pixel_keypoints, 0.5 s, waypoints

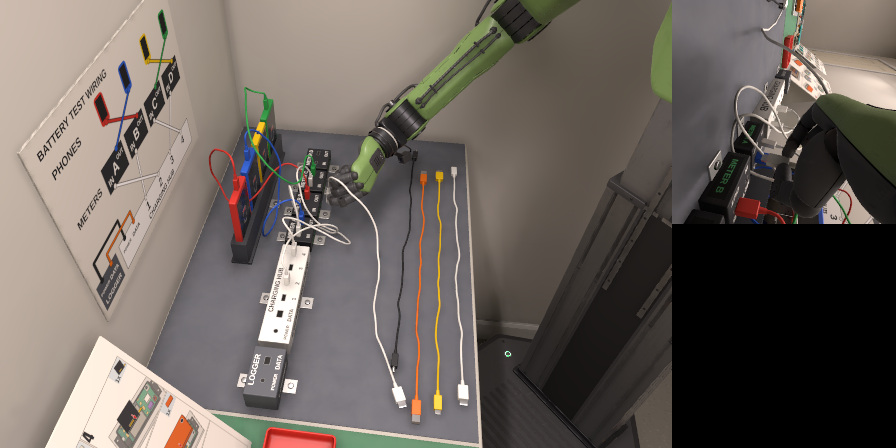R -21 -58 1089, -89 38 26, 5 64 -77, 2, tips 18 34 106, 18 58 109, 6 45 64, -10 43 57. Base. Camera 824, 0 -69 -73

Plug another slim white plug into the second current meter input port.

R532429487480457503479465508t501505498i501495497m500500500r500500500 B500500500
